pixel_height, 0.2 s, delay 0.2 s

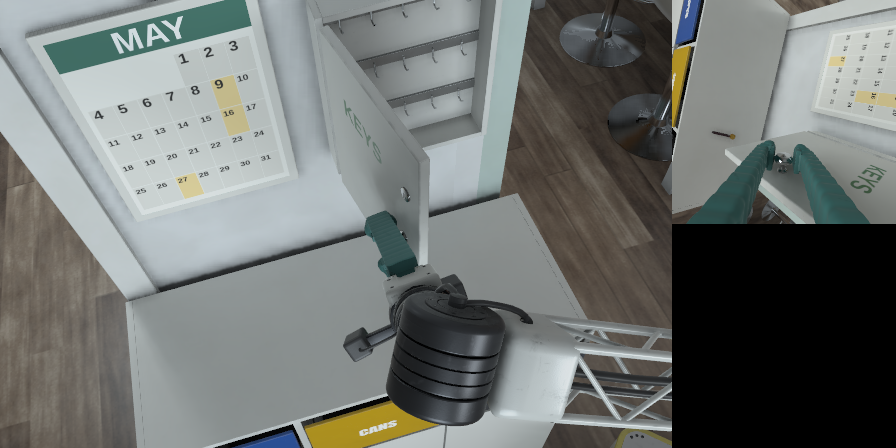R -7 815 534, -11 67 73, -28 -73 63, 33. Camera 1266, -8 81 58, 99 10 0

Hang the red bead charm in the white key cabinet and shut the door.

R356253451499516504467
